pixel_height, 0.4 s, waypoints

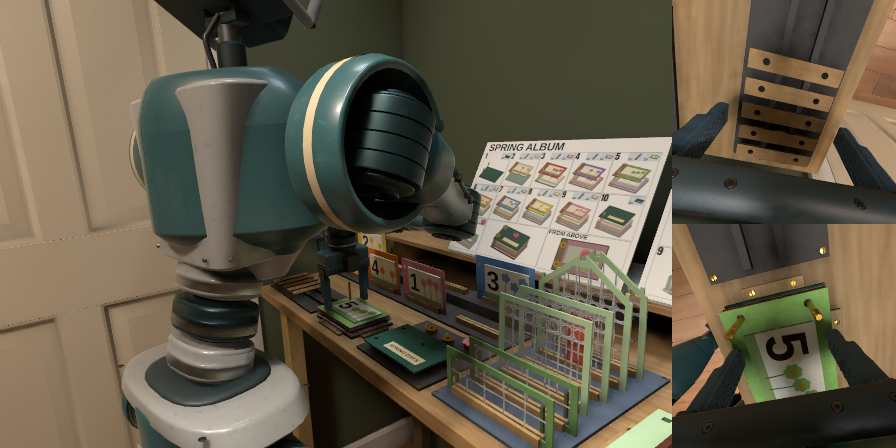R -4 370 938, 1 100 0, 86 0 51, 86. L -120 347 1143, 0 100 0, -86 0 -51, 110. Base. Camera 409, -2 20 98, 100 7 0

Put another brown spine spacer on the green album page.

R353278092503496497508 L304269059 B500500500
